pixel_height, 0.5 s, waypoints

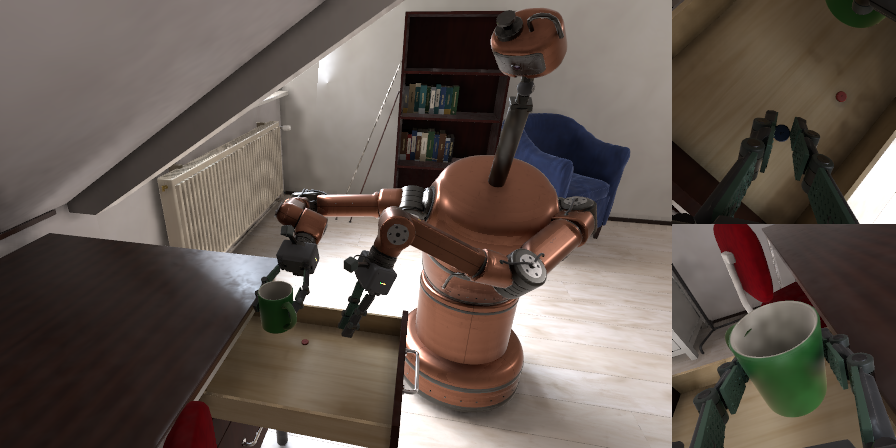R -135 560 766, -27 35 -90, -96 0 29, 76. L 31 622 774, -39 91 -10, -28 -2 96, 19. Camera 742, 0 42 91, 100 -1 0

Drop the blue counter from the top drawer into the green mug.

R275304182500500500492 L316287240491515543495
